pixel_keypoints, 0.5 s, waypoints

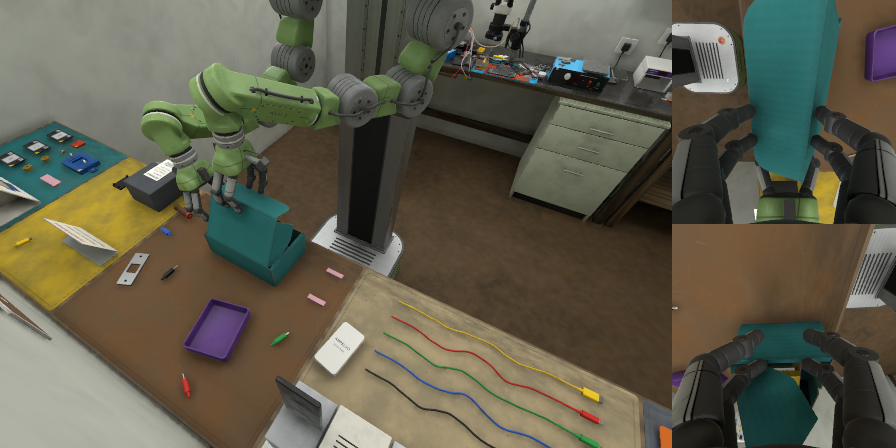R -319 -34 875, 29 77 57, 52 -63 58, 40, tips 19 -28 147, 18 28 146, -18 28 147, -18 -28 147. L -218 -67 769, -2 68 74, -51 63 -59, 61, tips 19 39 146, 18 -38 146, -18 -38 147, -18 39 147. Base. Camera 712, 2 -67 -74

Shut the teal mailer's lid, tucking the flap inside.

R360427508375493508391473508i500500500m500506502r500498501 L403419555403490553420468539t500494500i500512498m500512498r500490499 B500500500
